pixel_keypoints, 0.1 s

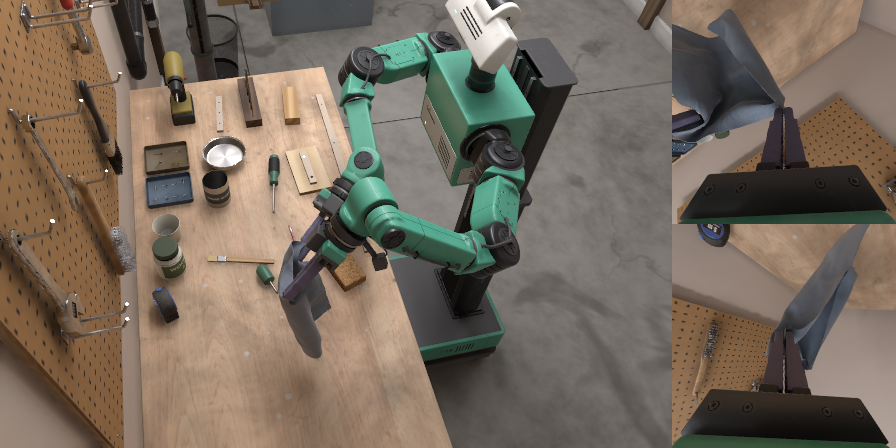R -74 61 1195, -60 78 -15, 80 58 -16, 2. L -80 121 1068, -61 69 39, -5 46 -89, 2. Camera 2134, 3 -60 -80

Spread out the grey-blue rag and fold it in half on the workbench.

R489473500449537498456544499 L486551501446621504446612498
